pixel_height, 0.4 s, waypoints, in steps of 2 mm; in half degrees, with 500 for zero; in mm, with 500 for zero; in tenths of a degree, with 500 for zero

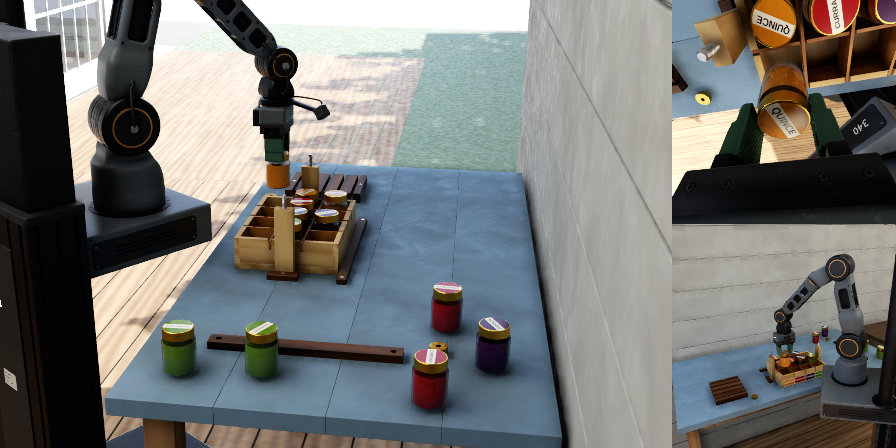R -119 516 1852, 0 100 0, -15 0 -99, 47. Base. Camera 1492, 0 34 94, 100 -1 0

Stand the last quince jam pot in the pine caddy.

R277171466500500500490 B500500500
